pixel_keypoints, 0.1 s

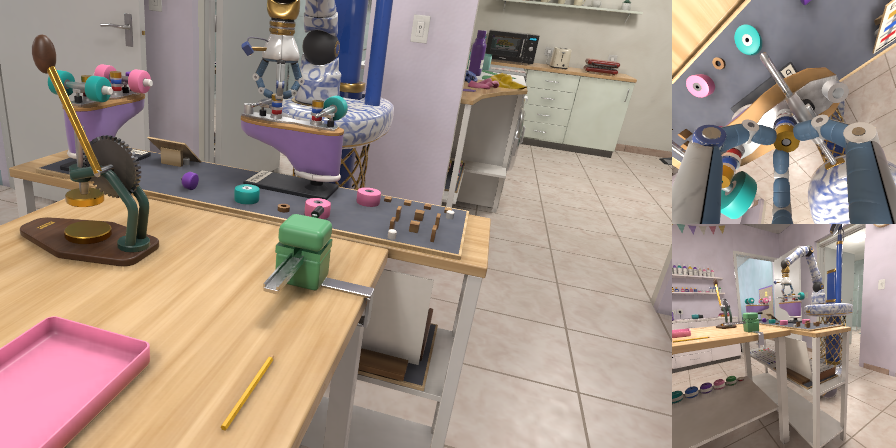R -139 -303 1297, -10 92 39, -12 -40 91, 21, tips 0 -18 132, 20 8 133, -15 5 132. Base. Camera 1246, 10 -92 -39

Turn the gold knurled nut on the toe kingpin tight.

R444235501441314506442311496t500514488i471490477m525496482 B500500500
